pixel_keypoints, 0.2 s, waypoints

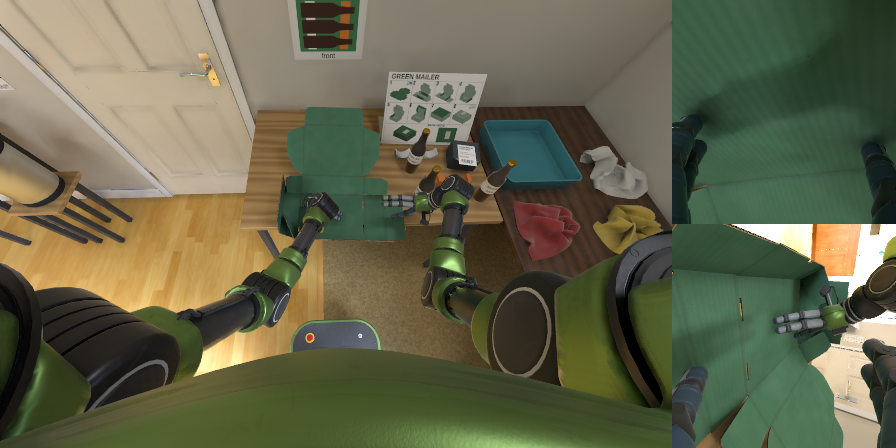R 202 -54 921, -91 13 40, -42 -33 -85, 126, tips 0 -75 145, 12 74 147, -12 74 147. L -52 -64 1033, 22 9 97, -88 -42 23, 126, tips 0 76 145, 12 -75 146, -12 -74 147. Base. Camera 913, 2 -45 -89

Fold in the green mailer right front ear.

R597493502563505491561472497t500500500i500500500m500500500 L478471509473469507501488509t500492503i500511504m500500500 B500500500
